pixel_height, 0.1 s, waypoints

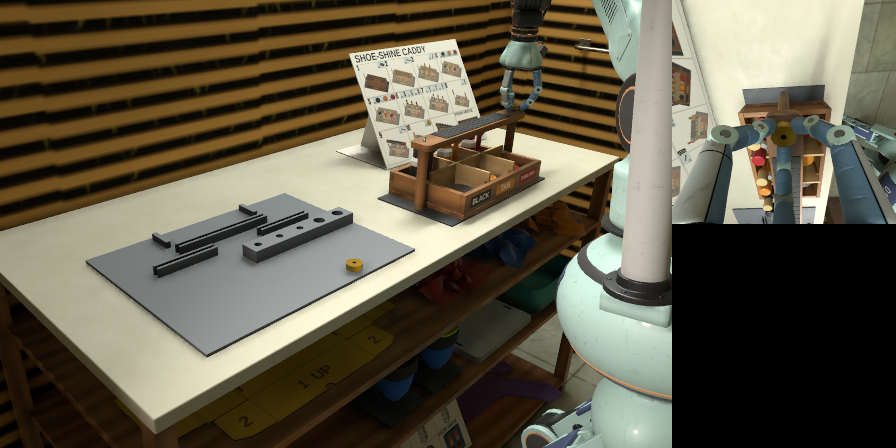R 437 357 1454, 0 100 0, 22 0 -98, 21, tips 0 -18 146, 16 8 146, -18 10 146. Base. Camera 527, 1 43 91, 100 -2 0

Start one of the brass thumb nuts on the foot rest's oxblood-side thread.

R513103170500478500502t500498500i502501500m498501500 B500500500
